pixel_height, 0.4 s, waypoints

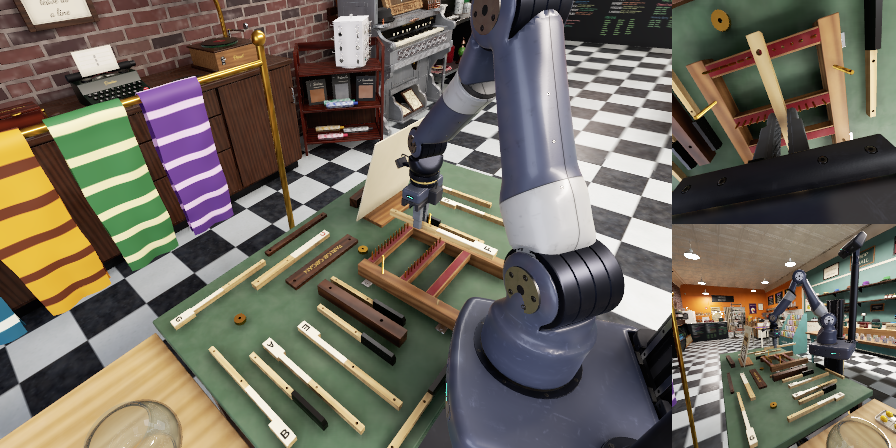R 179 572 724, 1 100 0, 67 0 74, 11. Base. Camera 712, -4 61 79, 100 6 0

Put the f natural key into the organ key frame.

R410240098500500501489 B500500500
